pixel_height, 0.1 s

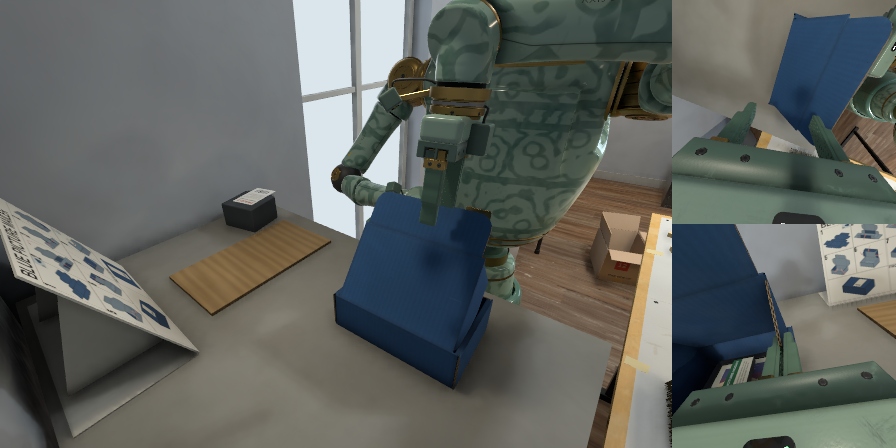R 45 368 537, -63 13 -77, -77 1 63, 2. L 132 202 410, -9 99 -9, 55 13 82, 75. Base. Camera 474, -3 48 88, 100 5 0

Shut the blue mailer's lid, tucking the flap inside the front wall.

R368256106500500499498 L413203267500509495500 B500500500
